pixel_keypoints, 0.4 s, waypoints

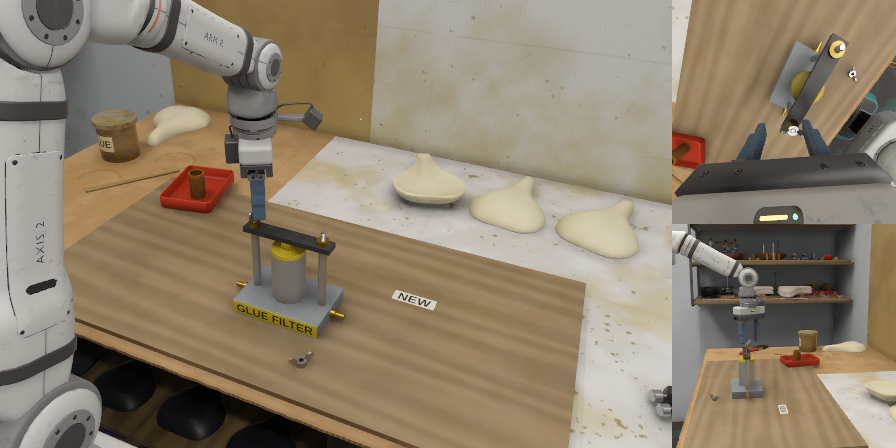R -124 -34 917, -3 84 54, 13 54 -83, 51. Base. Camera 657, 3 -84 -54

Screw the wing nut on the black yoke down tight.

R400353520403440517407473520 B500500500
